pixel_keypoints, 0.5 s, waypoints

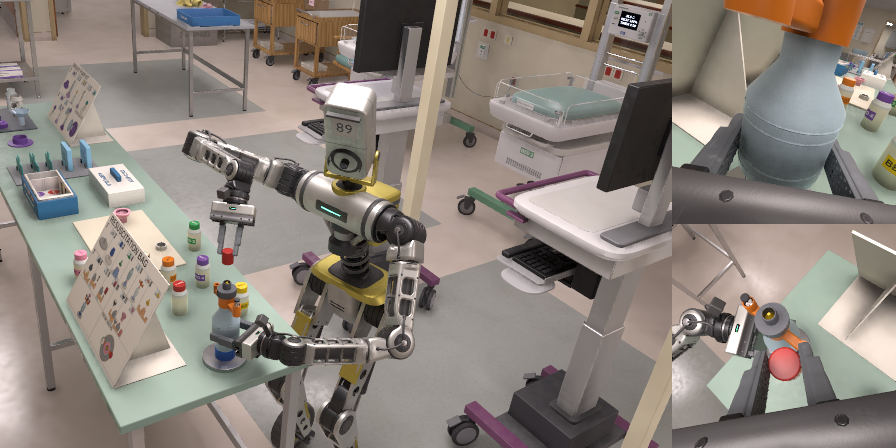R -278 68 1679, -12 98 -17, -99 -12 1, 29. L -294 276 1710, -90 -21 39, 45 -38 81, 70. Base. Camera 1159, 10 -88 -46

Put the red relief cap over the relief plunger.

R405491466410563467395562464 L426674500396643498378668502 B500500500
